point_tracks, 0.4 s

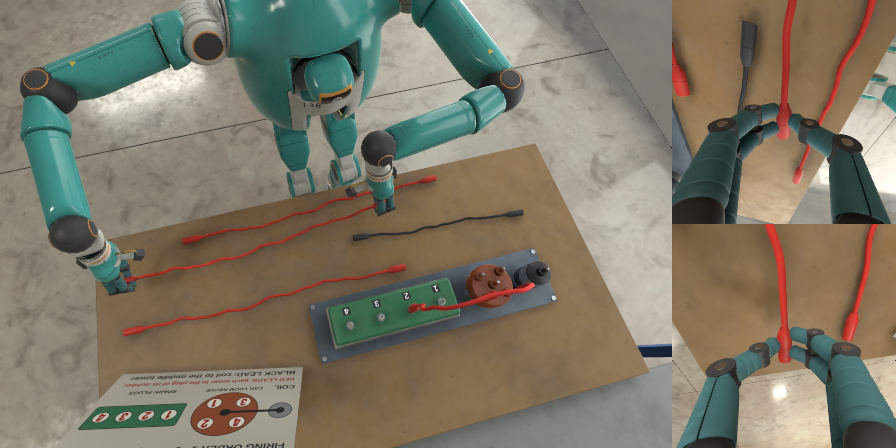R -502 132 896, -7 48 87, 24 86 -46, 8, tips 0 -12 144, 12 13 146, -12 12 146. L 112 -55 967, 11 42 90, -37 -83 43, 8, tips 0 13 144, 12 -13 146, -12 -12 146. Base. Camera 951, 1 -34 -94
0: (101.9, 257.8, 0.791)
1: (125.9, 272.5, 0.902)
2: (125.7, 283.3, 0.889)
3: (0.000, -0.012, 0.144)
4: (0.012, 0.013, 0.146)
5: (-0.012, 0.012, 0.146)
10: (378.1, 177.4, 0.859)
11: (376.1, 197.6, 0.973)
12: (380.6, 206.2, 0.962)
13: (0.000, 0.013, 0.144)
14: (0.012, -0.013, 0.146)
15: (-0.012, -0.012, 0.146)
base: (0.000, 0.000, 0.000)

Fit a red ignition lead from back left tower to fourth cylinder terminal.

0: (90.5, 247.2, 0.718)
1: (129.0, 268.2, 0.825)
2: (126.7, 276.6, 0.815)
3: (0.000, 0.024, 0.119)
4: (0.012, -0.018, 0.129)
5: (-0.012, -0.017, 0.130)
10: (406.0, 161.6, 0.785)
11: (392.0, 192.0, 0.891)
12: (396.8, 198.1, 0.883)
13: (0.000, -0.024, 0.119)
14: (0.012, 0.019, 0.129)
15: (-0.012, 0.017, 0.129)
